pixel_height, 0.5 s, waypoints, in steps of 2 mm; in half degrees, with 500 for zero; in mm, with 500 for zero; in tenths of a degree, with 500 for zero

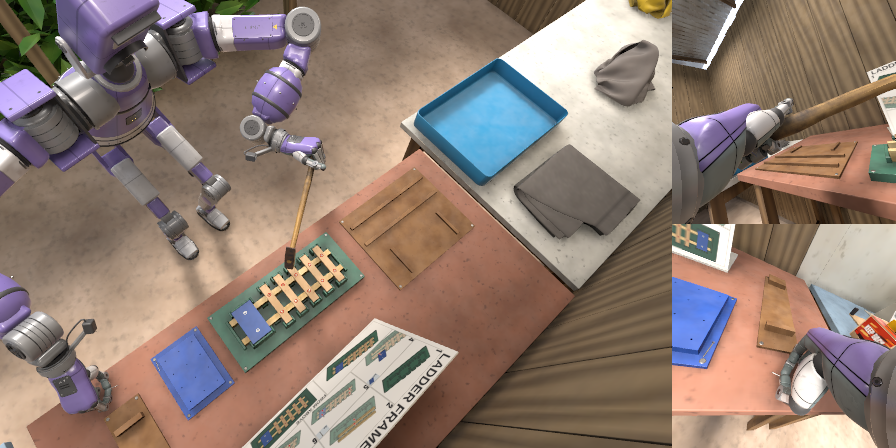R -434 972 29, 13 99 4, 31 0 -95, 0, tips 18 40 106, 19 51 108, 7 44 67, -10 41 60. L 37 883 558, 63 61 -47, -69 72 1, 0, tips 64 -96 79, 22 -37 62, 5 -41 52, -12 -41 47. Base. Camera 1770, 7 90 42, 100 -8 0

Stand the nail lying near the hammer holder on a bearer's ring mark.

R100388419500500500500t500503498i500498498m500500500r500500499 L324174444498500501500t499500501i500498497m500496500r500499499 B500500500
